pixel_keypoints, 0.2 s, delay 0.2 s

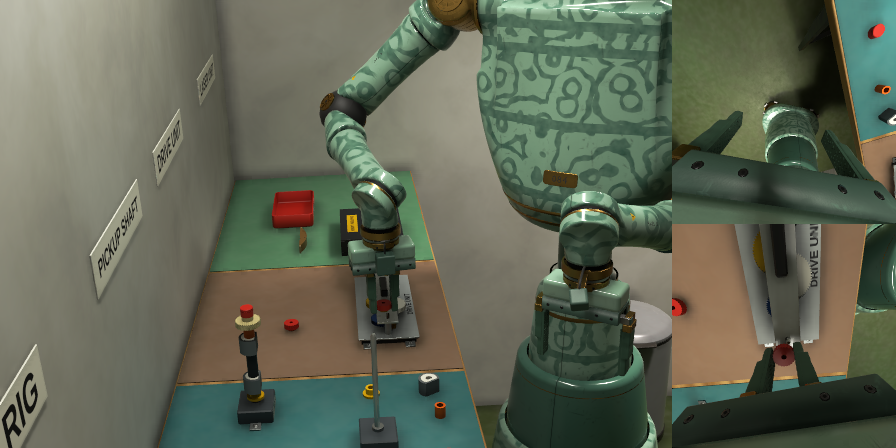R 85 143 1576, 6 93 37, 99 -11 11, 26. L 360 192 1291, 6 92 38, -82 -17 54, 110. Base. Camera 808, -6 -92 -38

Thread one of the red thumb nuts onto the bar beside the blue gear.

R547525506545619505554615507 L747584500 B500500500
